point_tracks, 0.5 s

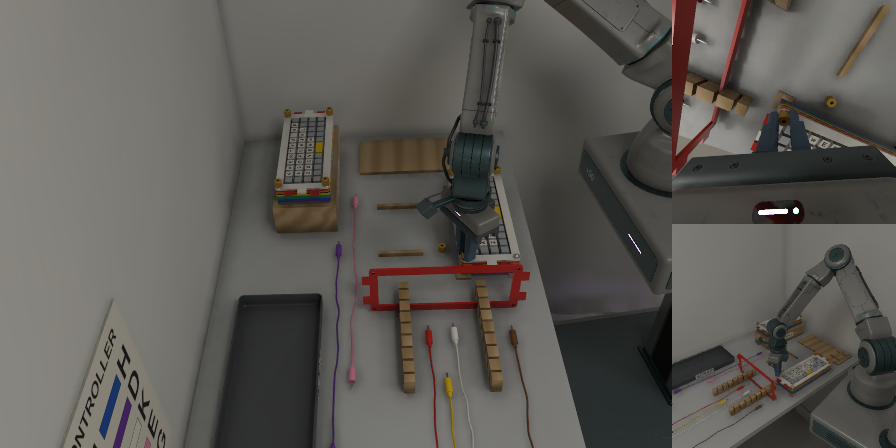R 241 50 1276, 8 73 68, -49 -57 66, 13. Base. Camera 980, -7 -73 -68
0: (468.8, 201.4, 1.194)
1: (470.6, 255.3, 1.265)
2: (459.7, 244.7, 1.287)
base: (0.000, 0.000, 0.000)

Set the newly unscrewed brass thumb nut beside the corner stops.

0: (468.7, 202.2, 1.195)
1: (464.1, 259.6, 1.261)
2: (466.2, 242.0, 1.293)
base: (0.000, 0.000, 0.001)
